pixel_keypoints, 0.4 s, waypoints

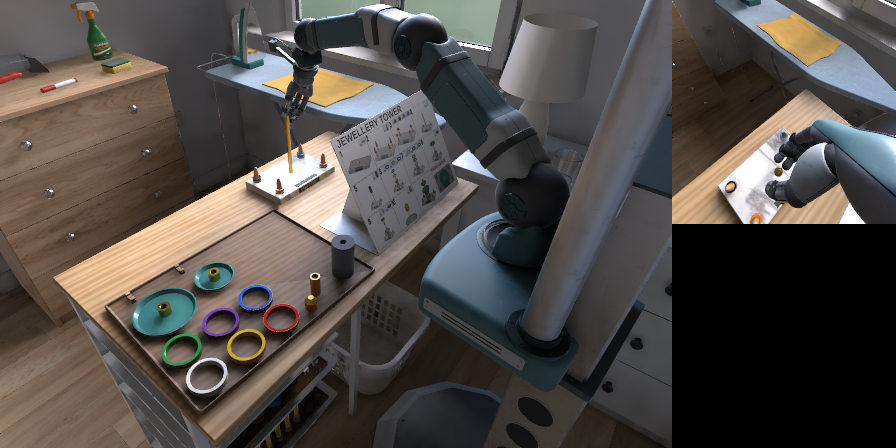R -135 -302 1217, -47 84 25, 33 -10 94, 25, tips 15 27 124, 24 67 125, 6 67 125. Base. Camera 1534, 0 -79 -61

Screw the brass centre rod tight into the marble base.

R449269487452338504448335495t499500500i500501501m500500500 B500500500
